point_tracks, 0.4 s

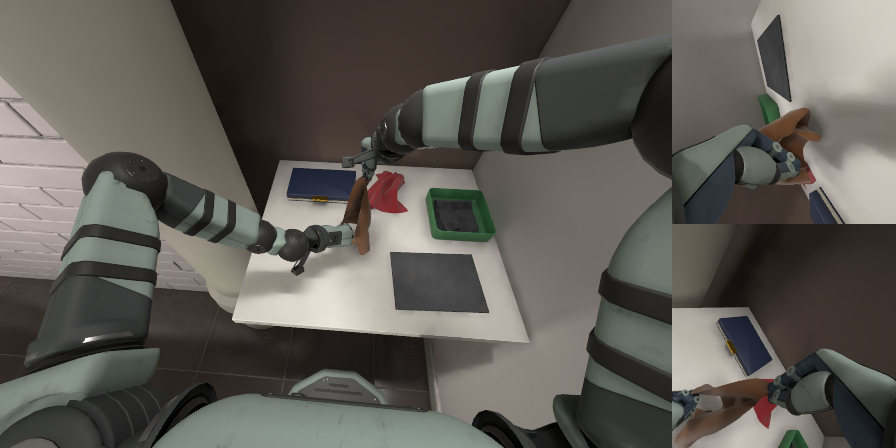R 73 -113 574, 0 58 81, -16 -80 57, 0, tips 12 34 105, 20 40 105, 5 41 105, -8 36 47. L 15 21 717, 7 -25 96, -100 -8 6, 0, tips 13 -36 105, 20 -40 105, 5 -39 106, -8 -36 47. Base. Head 5 54. Camera 671, 0 -58 -81
0: (374.1, 124.7, 0.477)
1: (368.6, 175.6, 0.568)
2: (366.5, 169.5, 0.580)
3: (0.012, 0.034, 0.105)
4: (0.020, 0.040, 0.105)
5: (0.005, 0.041, 0.105)
6: (-0.008, 0.036, 0.047)
10: (337.6, 244.9, 0.601)
11: (336.8, 230.3, 0.718)
12: (343.9, 230.9, 0.716)
13: (0.013, -0.036, 0.105)
14: (0.020, -0.040, 0.105)
15: (0.005, -0.039, 0.106)
16: (-0.008, -0.036, 0.047)
base: (0.000, 0.000, 0.000)
head: (0.080, 0.949)

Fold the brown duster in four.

0: (374.0, 124.7, 0.476)
1: (368.5, 175.6, 0.568)
2: (366.4, 169.5, 0.580)
3: (0.017, 0.066, 0.087)
4: (0.015, 0.024, 0.097)
5: (0.004, 0.026, 0.096)
10: (330.4, 243.5, 0.591)
11: (330.9, 229.8, 0.708)
12: (338.1, 230.4, 0.706)
13: (0.017, -0.070, 0.086)
14: (0.015, -0.026, 0.097)
15: (0.002, -0.023, 0.094)
16: (-0.008, -0.035, 0.047)
